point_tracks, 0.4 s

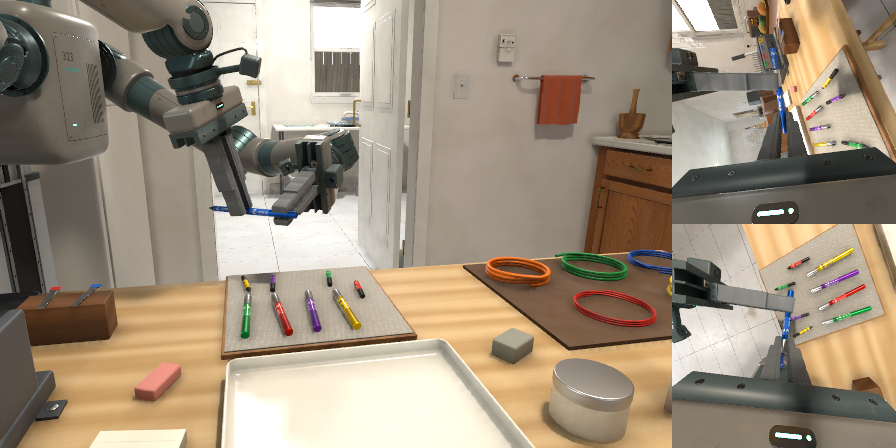R -148 -30 717, 22 87 44, -32 49 -81, 10. L -80 -17 704, -32 49 -81, 8 87 49, 10. Camera 296, 0 -96 -27
0: (212.3, 128.9, 0.664)
1: (243.4, 199.2, 0.729)
2: (233.8, 208.3, 0.705)
10: (310.9, 178.8, 0.801)
11: (283.4, 220.2, 0.711)
12: (280.7, 202.9, 0.697)

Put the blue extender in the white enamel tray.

0: (212.1, 129.0, 0.664)
1: (241.7, 200.8, 0.725)
2: (235.3, 206.8, 0.709)
10: (310.5, 179.0, 0.801)
11: (284.7, 228.0, 0.717)
12: (279.5, 195.6, 0.690)
